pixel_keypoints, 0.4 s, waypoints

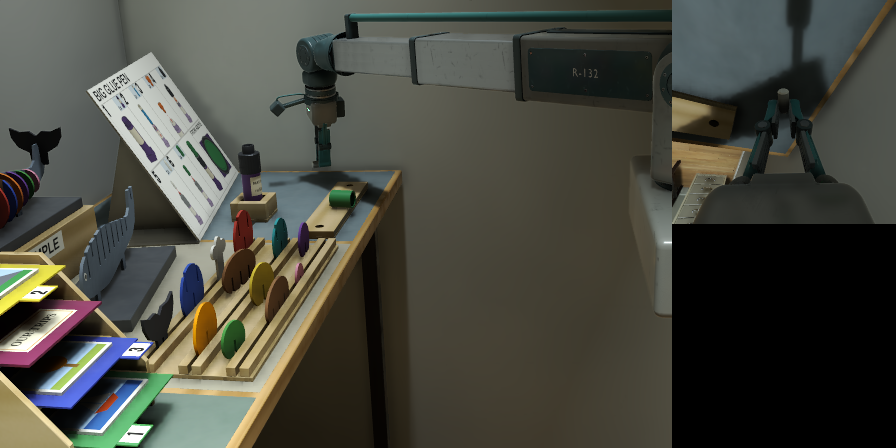R -27 -140 1978, 4 90 44, -23 -42 88, 12. Base. Camera 540, -7 -95 -32

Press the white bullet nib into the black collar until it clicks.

R468271461469360462465356457 B500501500
